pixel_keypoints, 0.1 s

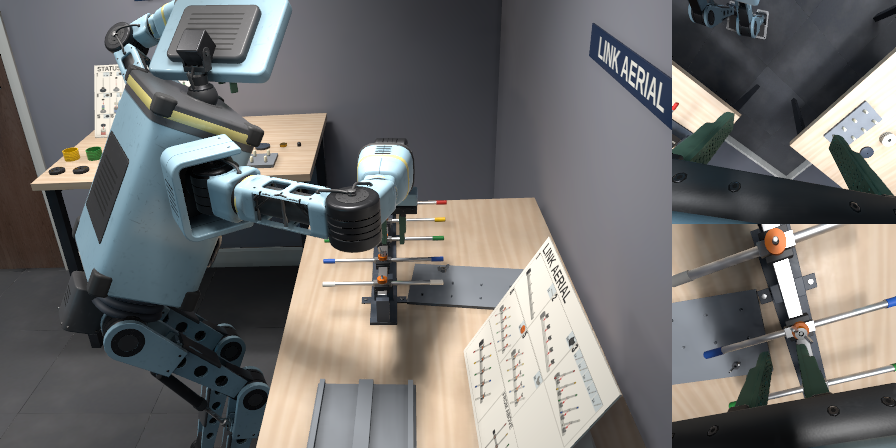R 132 32 1525, 6 89 46, -99 -1 15, 29. L -313 -404 1903, 7 89 46, -43 -39 81, 110. Base. Camera 1628, -7 -89 -46

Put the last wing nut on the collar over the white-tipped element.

R575463518585534516564530520 L385227500385283500398298500 B500500500
